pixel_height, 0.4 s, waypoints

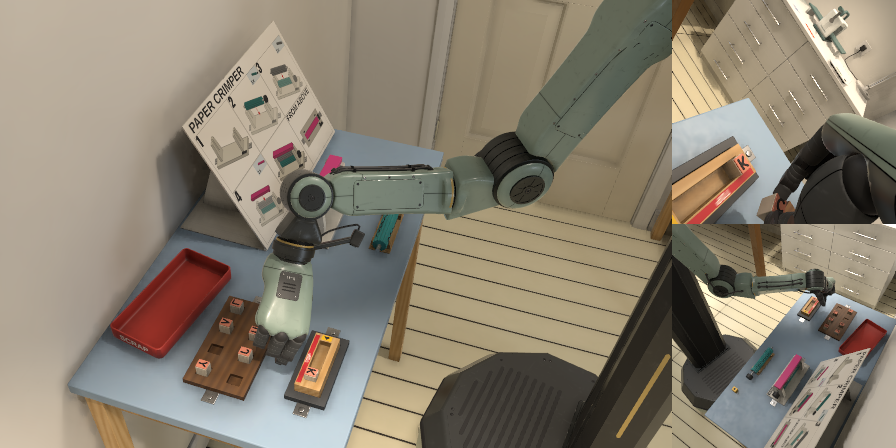R -65 920 660, -23 97 2, -4 1 -100, 4, tips 19 39 148, 22 70 150, 8 54 76, -13 52 68. Camera 992, 2 69 72, 100 -3 0

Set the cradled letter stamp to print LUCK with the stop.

R295345072499425498496t503514496i501486495m500499501r500500500
